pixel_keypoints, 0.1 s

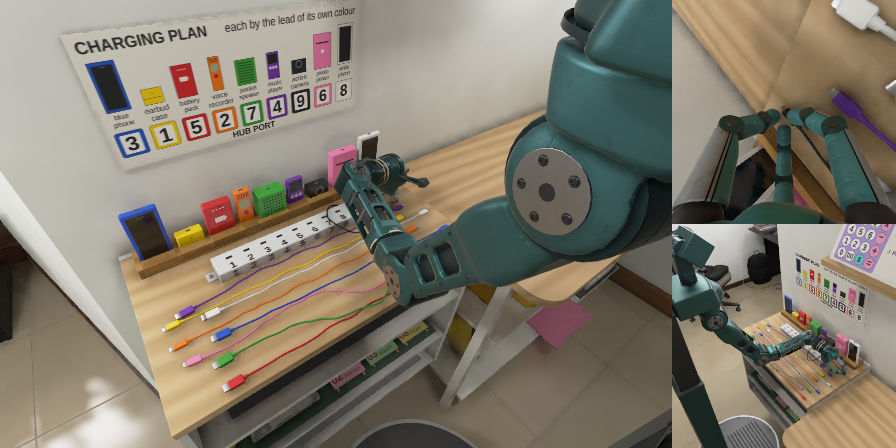R 154 -102 962, 29 16 94, -73 67 11, 11, tips 0 -14 153, 12 7 152, -12 7 152. Base. Camera 592, 1 -74 -67

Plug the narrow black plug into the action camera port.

R550421492560437494553445493t500500499i500500500m500500500
